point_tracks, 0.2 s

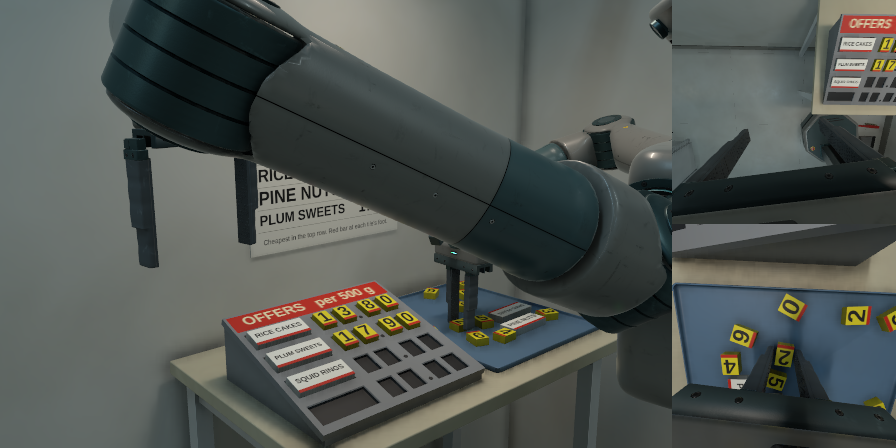R 267 206 1379, 1 98 20, -53 -16 83, 37. L -159 24 760, 2 98 20, 68 -16 72, 128. Base. Camera 510, -2 -98 -20
0: (461.4, 264.9, 1.355)
1: (469.4, 323.0, 1.355)
2: (450.8, 315.3, 1.403)
10: (193.4, 141.0, 0.736)
11: (248.6, 232.5, 0.813)
12: (144.0, 255.7, 0.707)
base: (0.000, 0.000, 0.000)

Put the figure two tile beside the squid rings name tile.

0: (461.4, 264.7, 1.355)
1: (467.0, 321.8, 1.361)
2: (453.1, 316.0, 1.397)
10: (193.5, 141.0, 0.736)
11: (248.5, 232.5, 0.813)
12: (144.0, 255.7, 0.707)
